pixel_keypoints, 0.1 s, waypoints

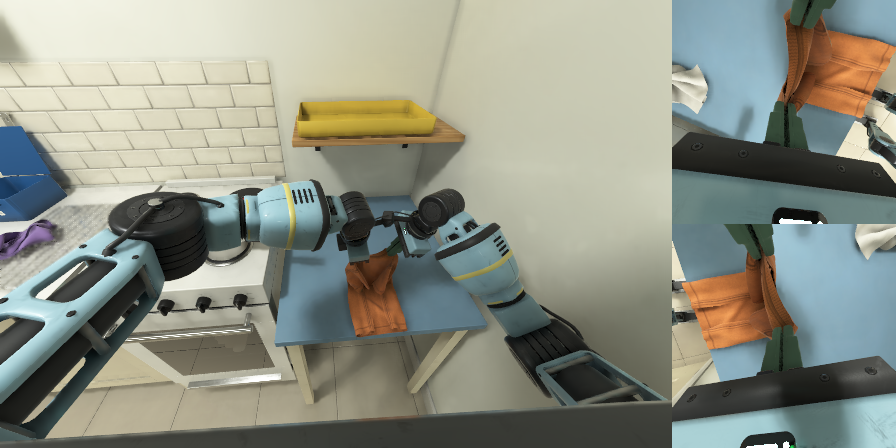R 159 77 639, -31 54 78, -13 -84 53, 2. L 58 89 629, 10 52 85, 12 84 -53, 3. Base. Head -3 40. Camera 1448, 0 -76 -64

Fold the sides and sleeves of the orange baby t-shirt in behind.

R579506498555542502553535495 L518515498520549502519542495 B500500500
